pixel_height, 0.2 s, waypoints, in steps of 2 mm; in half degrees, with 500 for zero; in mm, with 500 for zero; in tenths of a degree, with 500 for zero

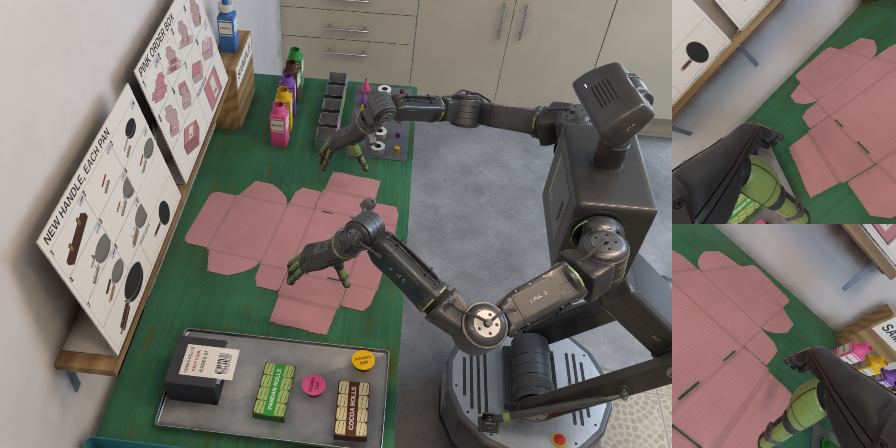R 46 1274 1451, 8 100 0, -99 8 14, 96, tips 15 -12 123, 21 106 124, 4 106 125, -13 107 122, -28 104 102. L -13 1204 995, 4 100 -2, 96 -5 -28, 96, tips 15 12 123, 21 -106 124, 4 -106 125, -13 -107 122, -28 -104 102. Base. Camera 2160, 1 72 69, 100 -2 0

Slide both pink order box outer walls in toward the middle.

R341168438500500500500t500500500i500500500r500500500l500500500 L304283457499506499500 B500500500
